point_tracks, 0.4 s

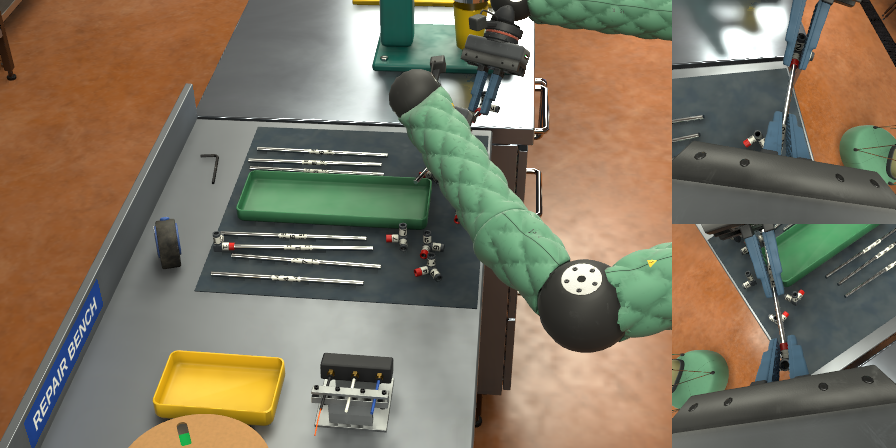R 261 -213 1960, -30 95 3, -85 -28 45, 12. L 210 -155 1900, 39 22 89, 85 27 -45, 7. Camera 1990, -5 -80 -60
0: (498.7, 42.2, 1.956)
1: (486.9, 107.7, 1.953)
2: (470.6, 103.6, 1.968)
10: (433.1, 113.6, 1.794)
11: (461.4, 136.9, 1.894)
12: (447.6, 133.3, 1.907)

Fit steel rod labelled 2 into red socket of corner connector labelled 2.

0: (497.8, 43.2, 1.953)
1: (482.7, 108.0, 1.952)
2: (472.5, 105.4, 1.961)
10: (439.8, 107.0, 1.808)
11: (465.9, 129.7, 1.910)
12: (455.6, 127.0, 1.919)
